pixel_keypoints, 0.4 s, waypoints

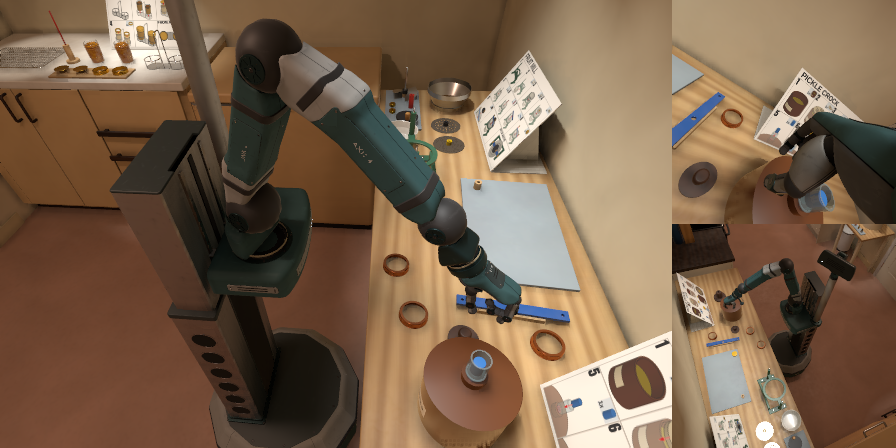R 283 167 739, 3 72 70, 90 28 -34, 21, tips 15 22 125, 16 72 125, 6 43 74. Base. Camera 872, -4 -71 -70

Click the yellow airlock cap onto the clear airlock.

R663534658637588638660593646t500495500i499505500m500500500 B500500500
